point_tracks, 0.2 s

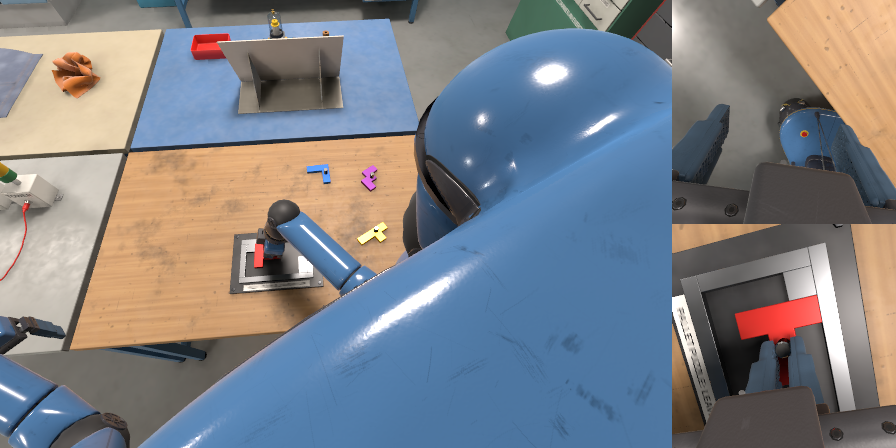R -197 81 905, -34 45 83, -4 -88 47, 13. L -622 260 629, 0 47 88, 71 -62 33, 94. Base. Head -45 62. Camera 877, 0 -47 -88
0: (275.2, 233.2, 0.806)
1: (267.6, 255.8, 0.897)
2: (268.3, 245.3, 0.913)
10: (-31.4, 342.7, 0.523)
11: (58.4, 329.4, 0.648)
12: (0.5, 371.9, 0.610)
base: (0.000, 0.000, 0.000)
head: (-0.785, 1.082)

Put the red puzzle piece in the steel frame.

0: (275.2, 233.2, 0.806)
1: (267.4, 257.7, 0.895)
2: (268.4, 243.5, 0.916)
10: (-31.3, 342.6, 0.523)
11: (58.4, 329.4, 0.648)
12: (0.6, 371.9, 0.610)
